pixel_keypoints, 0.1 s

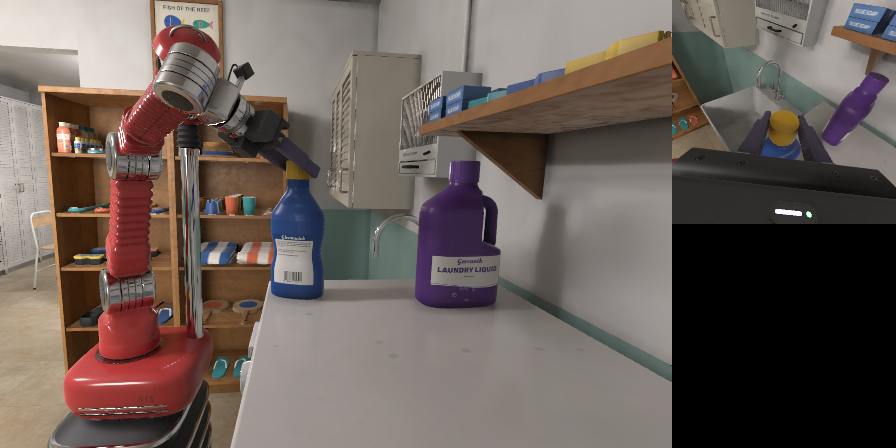R -67 -110 743, 56 38 73, 76 12 -64, 48. Camera 1360, 3 -99 -14

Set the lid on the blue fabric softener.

R425373500457422496476423505
